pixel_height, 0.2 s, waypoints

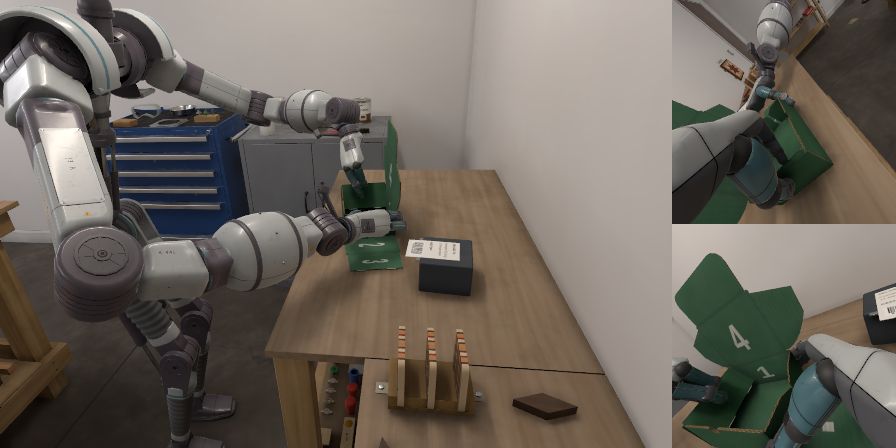R 63 515 1022, 0 47 88, 100 0 0, 119, tips 21 -23 147, 30 140 146, 6 139 151. L 49 491 1189, 28 96 -1, -2 1 100, 12, tips 20 -34 152, 24 -79 153, 9 -54 82. Base. Camera 559, -3 45 89, 100 6 0

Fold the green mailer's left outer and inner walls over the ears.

R369221043500500500499t500503501i501497502m500499500 L360193056517501499502t501502500i498494501m500500502 B500500500
